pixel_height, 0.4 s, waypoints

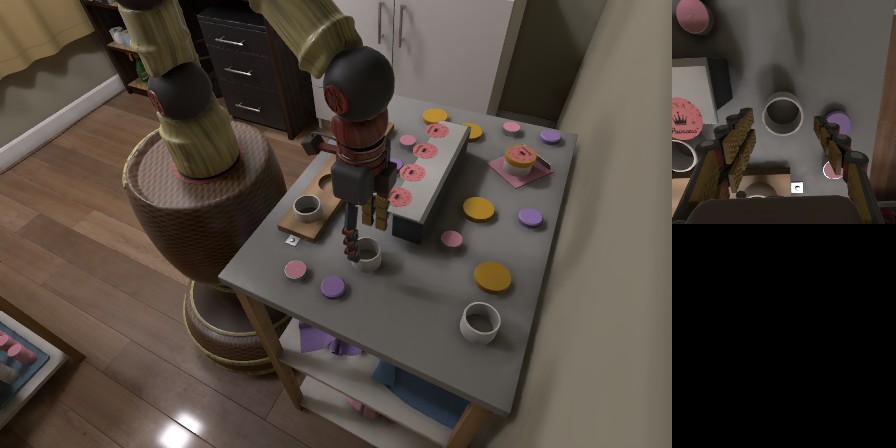R 9 525 419, 0 100 0, -47 0 -88, 68. Base. Camera 601, -6 76 65, 100 7 0

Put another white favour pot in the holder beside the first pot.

R364239061500500500500 B500500500
